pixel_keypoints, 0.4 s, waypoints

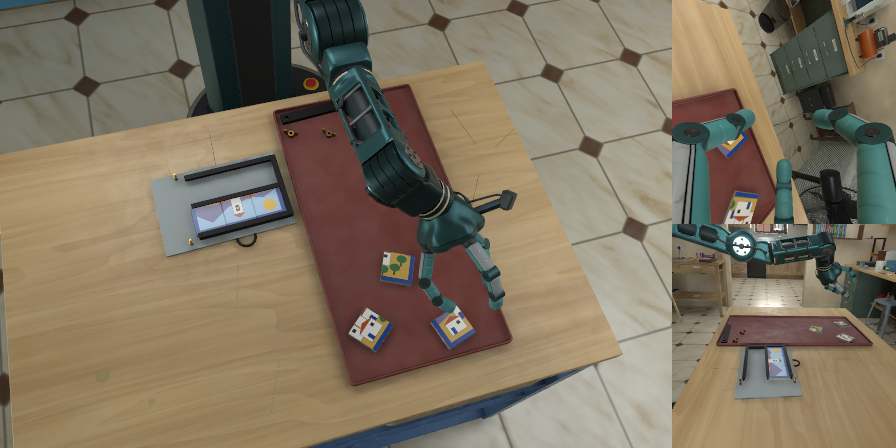R 209 103 918, 41 88 25, -55 45 -70, 70, tips 0 -44 153, 37 22 153, -38 22 153. Base. Camera 1028, 5 -43 -90

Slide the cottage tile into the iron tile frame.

R596534592634608585612652594t500500500i500500500m500500500 B500500500
